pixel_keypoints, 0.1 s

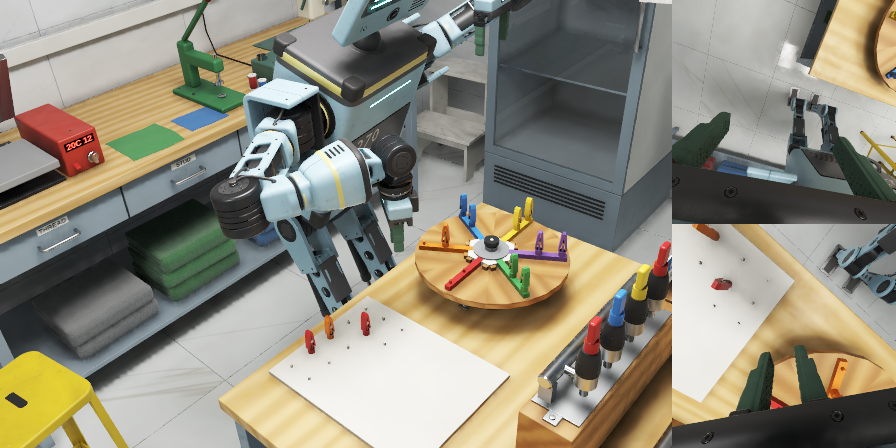R 128 37 1456, 9 82 56, -13 -55 82, 24. L 385 -448 1714, 8 83 56, -61 48 -62, 110. Base. Camera 1023, -8 -82 -56

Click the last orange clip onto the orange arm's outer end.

R536480492543560493535543492 L656156500 B500500500
